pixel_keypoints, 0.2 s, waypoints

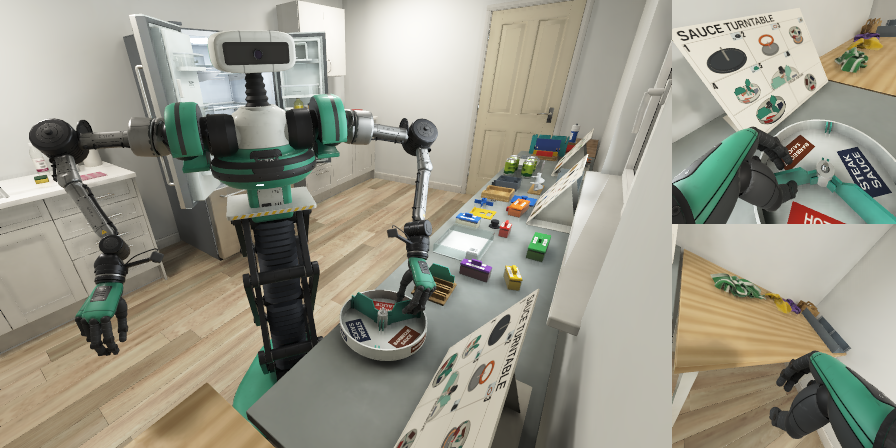R -502 272 720, 6 96 26, 10 26 -96, 29, tips 15 25 124, 23 69 125, 7 69 126, -10 40 66, -22 39 60. L 191 228 881, -40 88 27, -40 -43 81, 22, tips 15 -28 125, 23 -65 126, 6 -65 125, -10 -42 65, -21 -39 59. Base. Camera 674, -4 -90 -43

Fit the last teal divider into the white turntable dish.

R268605500287667495276684504t500500500m500500500r500500500l500500499 L588555490t500501500i500499500m500500501r500501501l500500500 B500500500
